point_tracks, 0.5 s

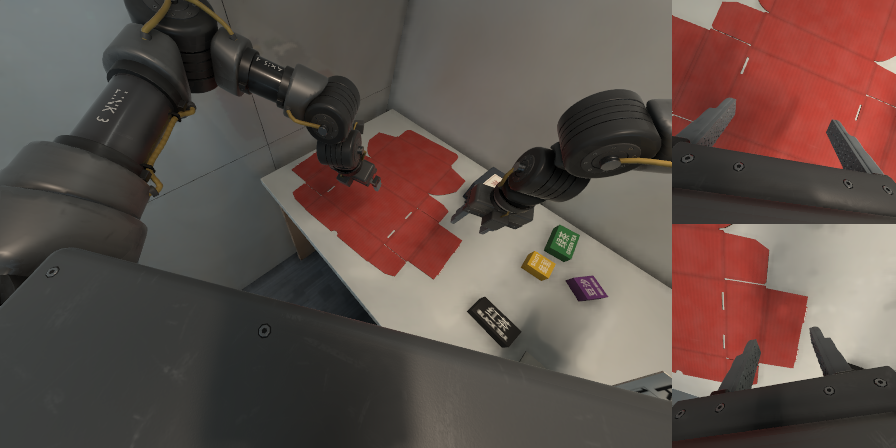R 326 -1 546, -3 37 93, 92 36 -12, 60. L 65 -132 639, 28 8 96, 83 48 -28, 110. Base. Camera 601, 0 -51 -86
0: (504.7, 199.9, 0.434)
1: (452.5, 216.7, 0.551)
2: (485.3, 228.7, 0.541)
10: (348.6, 162.5, 0.524)
11: (378.0, 186.8, 0.620)
12: (338.8, 167.5, 0.657)
base: (0.000, 0.000, 0.000)

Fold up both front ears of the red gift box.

0: (469.2, 224.4, 0.451)
1: (425.6, 235.9, 0.567)
2: (457.0, 247.3, 0.558)
10: (343.0, 190.1, 0.587)
11: (369.6, 212.9, 0.679)
12: (336.4, 191.5, 0.721)
